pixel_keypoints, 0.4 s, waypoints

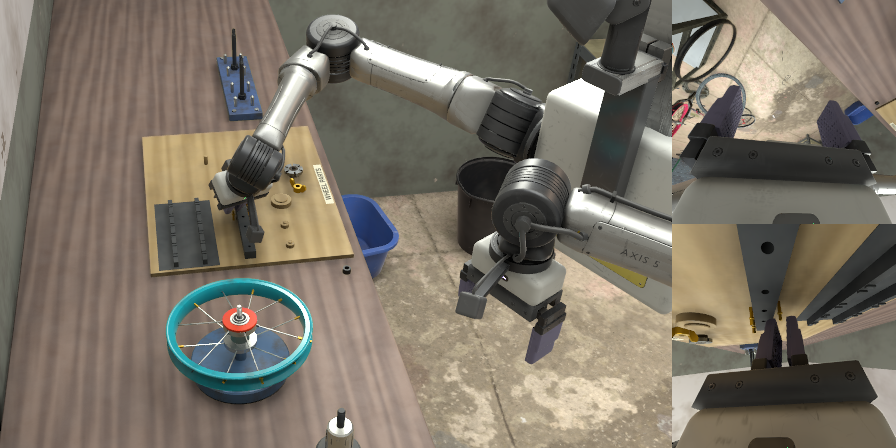R -195 -42 1609, -34 35 87, -85 28 -45, 10. L 199 116 1018, -5 80 60, -64 -48 60, 94. Base. Camera 1830, 5 -80 -60

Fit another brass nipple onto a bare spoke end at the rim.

R411426500400462499390467502 L685526500 B500500500
